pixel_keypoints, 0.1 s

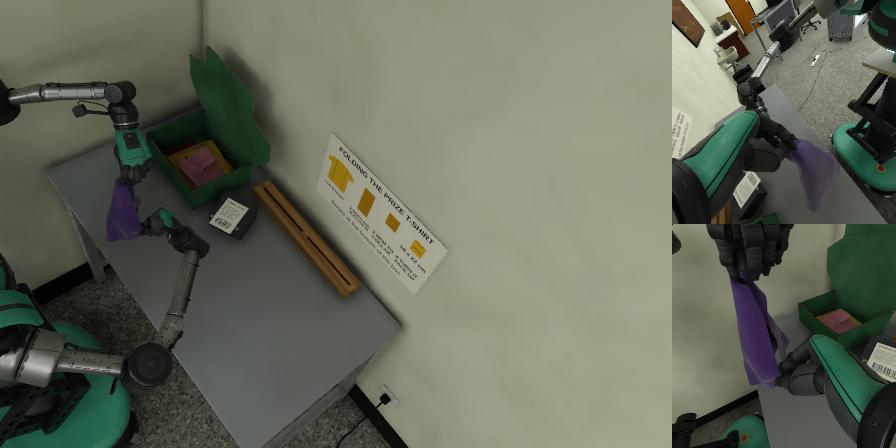R -532 15 1481, -85 30 44, -1 -84 54, 0, tips 13 40 126, 21 50 126, 5 49 125, -13 47 122, -28 49 109. L -546 -119 1387, -37 59 72, -54 -76 36, 0, tips 14 -52 120, 27 -51 125, 3 -56 125, -12 -49 122, -27 -50 109. Base. Camera 1534, 19 -53 -82

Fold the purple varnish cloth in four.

R340491496308515497311503500t506538481i497479490m500491495r500500500 L292382504287427504291434505t505481489i493514493m502510496r500500500l500500500
